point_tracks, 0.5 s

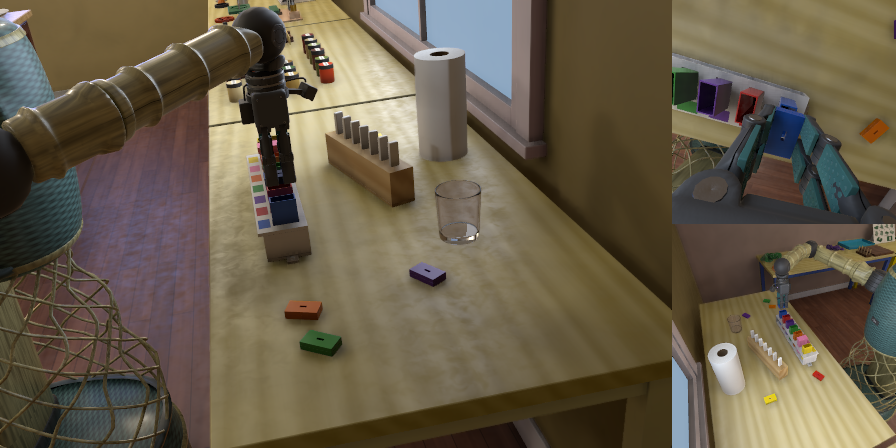R -99 -94 1205, 10 89 45, 16 43 -89, 30. Camera 604, -11 -89 -45
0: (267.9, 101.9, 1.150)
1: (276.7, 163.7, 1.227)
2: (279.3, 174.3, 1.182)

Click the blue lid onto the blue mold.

0: (267.5, 108.9, 1.151)
1: (277.2, 170.4, 1.225)
2: (279.4, 179.5, 1.189)
